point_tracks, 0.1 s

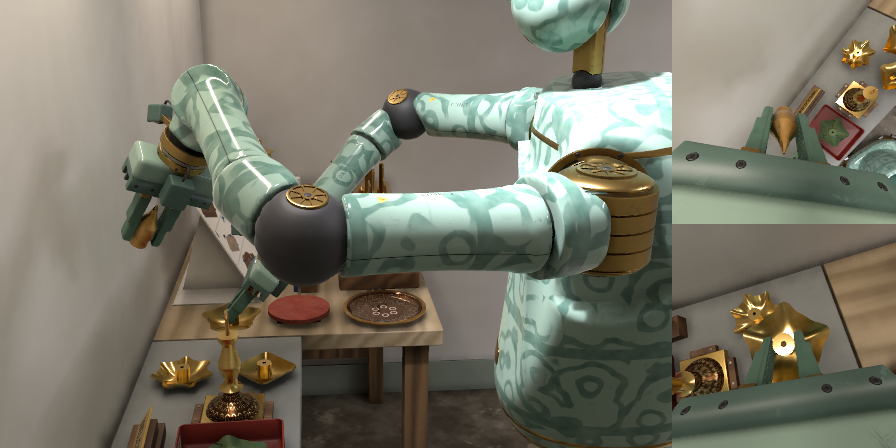R -187 158 1464, -61 74 28, 3 -33 94, 25. L -252 11 1062, -49 74 45, 81 21 54, 29. Base. Camera 714, -2 -95 -31
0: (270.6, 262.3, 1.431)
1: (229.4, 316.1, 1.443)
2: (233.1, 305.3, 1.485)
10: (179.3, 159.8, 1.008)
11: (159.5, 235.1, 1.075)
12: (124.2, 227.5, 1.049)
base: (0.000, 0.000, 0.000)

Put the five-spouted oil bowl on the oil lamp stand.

0: (270.5, 248.1, 1.388)
1: (229.2, 301.9, 1.406)
2: (230.1, 297.0, 1.426)
10: (179.8, 159.2, 1.007)
11: (149.6, 232.2, 1.067)
12: (135.2, 229.1, 1.056)
